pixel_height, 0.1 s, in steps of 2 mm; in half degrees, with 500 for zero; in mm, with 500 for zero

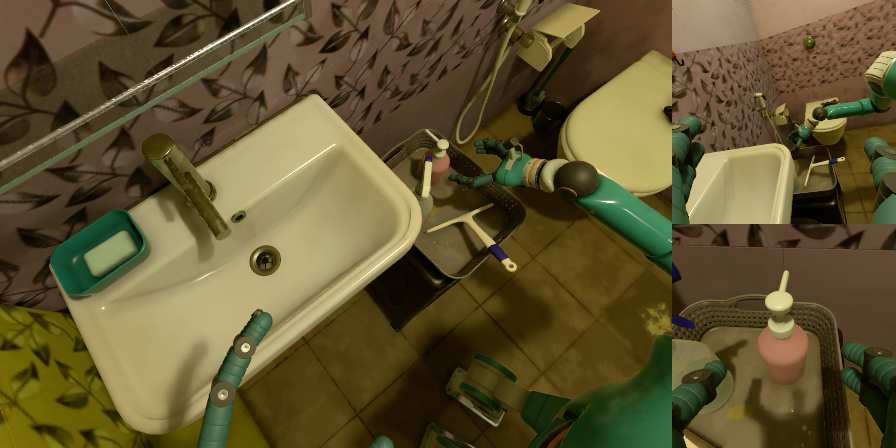R 297 746 441, -61 59 53, 66 1 75, 93, tips 0 -56 146, 12 54 147, -12 54 147. L -26 317 -27, 66 13 74, 67 33 -66, 126, tips 0 75 145, 12 -74 147, -12 -74 147. Camera 1360, -3 93 36, 100 3 0

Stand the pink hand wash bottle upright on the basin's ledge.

R465162305500500500501t500500501i500500500m500500500 L316391522
